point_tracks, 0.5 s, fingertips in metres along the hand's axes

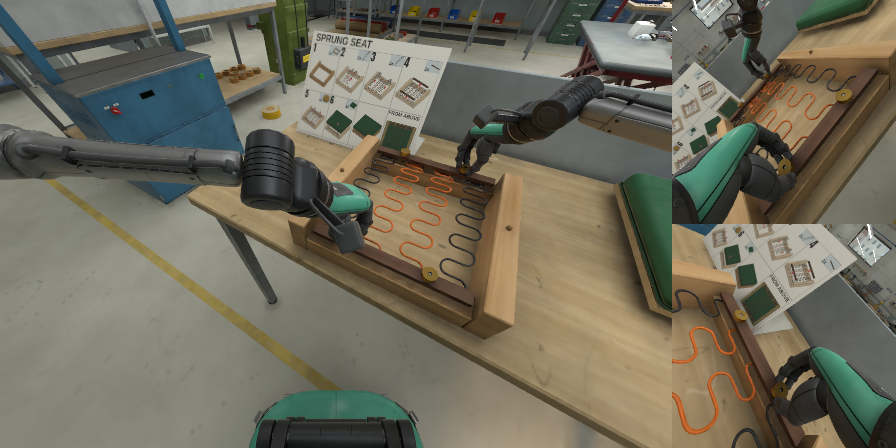R 320 -139 549, 0 62 79, -5 -78 62, 16, tips 13 32 124, 24 63 125, 6 62 124, -10 41 59, -21 40 53. L 24 24 413, 2 63 78, -75 52 -40, 16, tips 15 -31 124, 23 -62 125, 6 -64 125, -10 -40 59, -21 -39 54. Base. Head 0 38. Camera 415, 0 -64 -77
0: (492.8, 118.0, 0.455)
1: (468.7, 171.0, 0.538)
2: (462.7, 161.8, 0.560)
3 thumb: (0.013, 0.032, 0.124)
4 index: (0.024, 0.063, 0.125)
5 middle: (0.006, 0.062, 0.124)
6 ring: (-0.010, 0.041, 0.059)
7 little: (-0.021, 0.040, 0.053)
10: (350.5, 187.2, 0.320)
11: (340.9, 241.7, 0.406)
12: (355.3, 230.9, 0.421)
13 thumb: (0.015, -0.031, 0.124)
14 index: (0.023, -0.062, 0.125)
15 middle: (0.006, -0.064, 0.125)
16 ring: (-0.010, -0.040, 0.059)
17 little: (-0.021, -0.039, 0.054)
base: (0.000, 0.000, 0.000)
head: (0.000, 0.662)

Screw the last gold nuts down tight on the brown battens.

0: (490.0, 117.0, 0.457)
1: (463.2, 167.7, 0.545)
2: (466.7, 163.7, 0.555)
3 thumb: (0.018, 0.053, 0.117)
4 index: (0.022, 0.052, 0.122)
5 middle: (0.005, 0.053, 0.121)
6 ring: (-0.010, 0.041, 0.057)
7 little: (-0.021, 0.041, 0.051)
10: (348.0, 185.3, 0.323)
11: (341.6, 235.1, 0.416)
12: (353.3, 235.7, 0.414)
13 thumb: (0.016, -0.051, 0.117)
14 index: (0.022, -0.052, 0.122)
15 middle: (0.006, -0.054, 0.121)
16 ring: (-0.010, -0.041, 0.057)
17 little: (-0.021, -0.040, 0.052)
